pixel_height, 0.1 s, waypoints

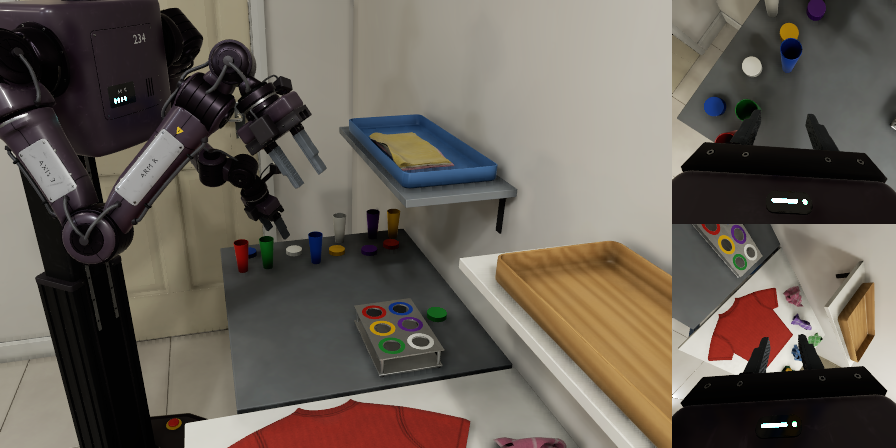R -49 310 871, 55 81 -21, 76 -59 -28, 40. L -164 651 1374, 32 90 28, 68 -2 -73, 65. Base. Camera 797, 0 42 91, 100 1 0

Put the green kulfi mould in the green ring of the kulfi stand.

R306172487501500501500 L263229131501484501500 B500500500
